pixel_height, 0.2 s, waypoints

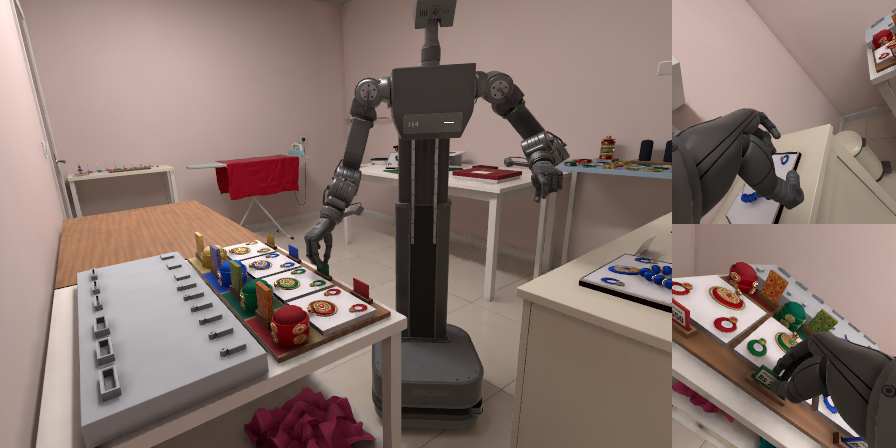R -55 362 937, 5 99 -15, -80 -5 -59, 5, tips 13 30 104, 20 48 105, 5 47 106, -9 36 47, -18 35 42. L 519 226 947, -10 93 -36, 25 37 89, 32, tips 13 -9 91, 13 -70 92, 6 -37 62, -8 -34 55, -18 -33 49. Base. Camera 378, -1 27 96, 100 5 0

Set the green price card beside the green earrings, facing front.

R320251046500500501522t500487500i500513500m500514500r500499503l500499503 L540201153500500500499t500500501i500500500m500500500r500499500l500500500 B500500500
